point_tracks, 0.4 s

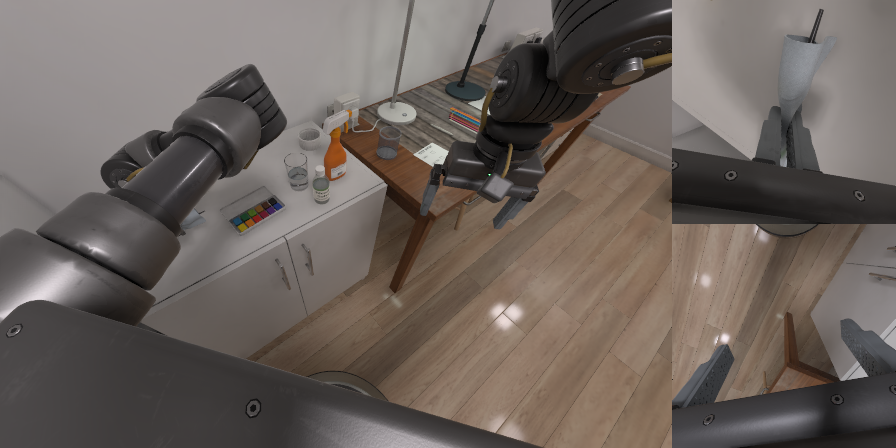R 213 -17 430, 0 61 79, -97 -19 15, 110. L -443 7 688, -33 23 92, 56 83 -1, 7. Base. Camera 618, 0 -61 -79
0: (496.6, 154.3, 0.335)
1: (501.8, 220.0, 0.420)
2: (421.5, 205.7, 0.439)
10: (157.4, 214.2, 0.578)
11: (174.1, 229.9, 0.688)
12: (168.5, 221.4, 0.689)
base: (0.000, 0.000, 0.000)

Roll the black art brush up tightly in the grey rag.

0: (496.0, 154.3, 0.335)
1: (501.4, 220.0, 0.421)
2: (421.2, 205.6, 0.440)
10: (161.9, 220.3, 0.597)
11: (170.0, 223.5, 0.705)
12: (164.4, 215.6, 0.699)
base: (0.000, 0.000, 0.001)
